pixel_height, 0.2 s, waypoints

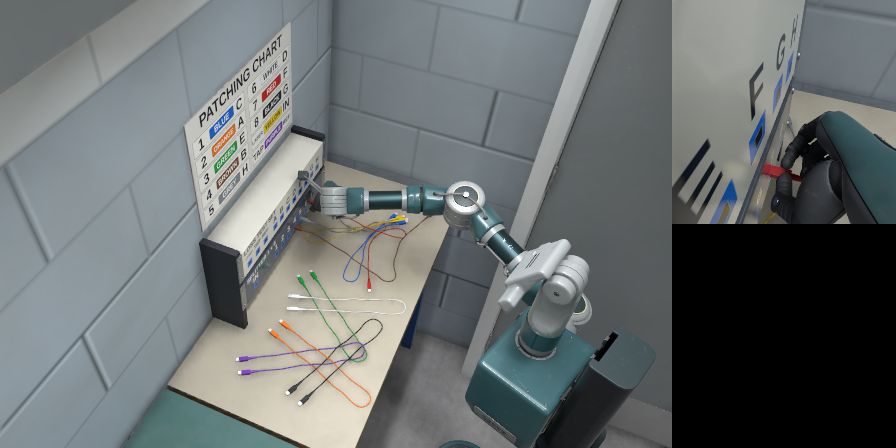R -14 1237 1264, -44 86 25, 45 -3 89, 0, tips 16 37 106, 18 57 109, 6 45 63, -11 43 56, -22 42 51. Base. Camera 1345, 3 72 69, 100 -4 0

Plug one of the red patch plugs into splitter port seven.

R313204107500499500500t505522486i505479485m500500500r500500500l500500500 B500500500
